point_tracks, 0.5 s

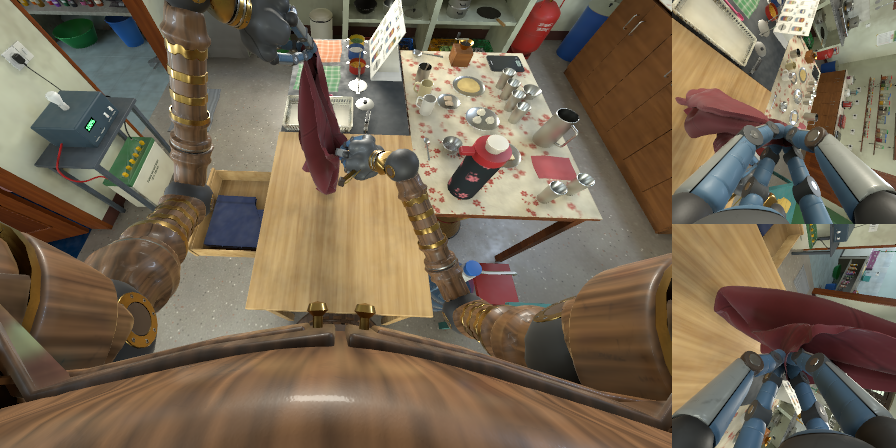R 27 -239 836, -48 -34 81, 19 -94 -28, 3, tips 0 -9 180, 11 4 182, 1 13 183, -9 1 183. L -73 -433 598, 56 -22 80, 0 -96 -27, 1, tips 0 10 180, 11 2 181, 1 -11 182, -10 -4 184. Base. Camera 1078, 0 -44 -90
0: (363.2, 157.0, 0.739)
1: (342.3, 156.2, 0.839)
2: (343.6, 149.4, 0.833)
3: (0.000, -0.009, 0.180)
4: (0.011, 0.004, 0.182)
5: (0.001, 0.013, 0.183)
6: (-0.009, 0.001, 0.183)
10: (266.3, 23.8, 0.502)
11: (304.7, 39.8, 0.595)
12: (305.0, 49.8, 0.600)
13: (0.000, 0.010, 0.180)
14: (0.011, 0.002, 0.181)
15: (0.001, -0.011, 0.182)
16: (-0.010, -0.004, 0.184)
base: (0.000, 0.000, 0.000)

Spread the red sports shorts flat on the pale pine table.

0: (374.4, 148.3, 0.720)
1: (353.4, 148.4, 0.823)
2: (353.7, 142.1, 0.816)
3: (0.000, 0.015, 0.165)
4: (-0.025, 0.000, 0.157)
5: (0.000, -0.024, 0.155)
6: (0.028, 0.000, 0.157)
10: (259.9, 22.0, 0.502)
11: (296.5, 37.7, 0.598)
12: (297.6, 47.0, 0.603)
13: (0.000, -0.015, 0.165)
14: (-0.022, 0.000, 0.157)
15: (0.000, 0.026, 0.157)
16: (0.030, 0.000, 0.157)
